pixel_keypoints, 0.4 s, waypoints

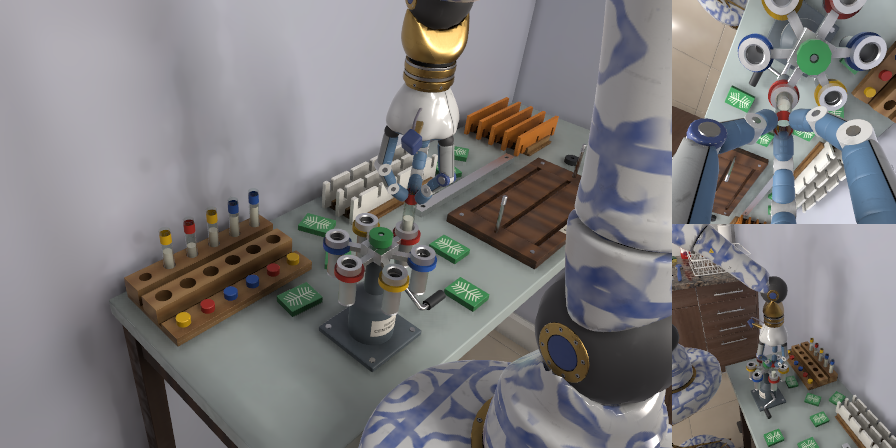R 102 -46 798, -4 81 58, -70 -44 56, 12, tips 0 -15 146, 12 6 146, -11 6 146. Base. Camera 653, 5 -81 -58

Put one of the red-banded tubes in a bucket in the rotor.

R584353521578477524567469515t500508496i490494495m510495495 B500500500
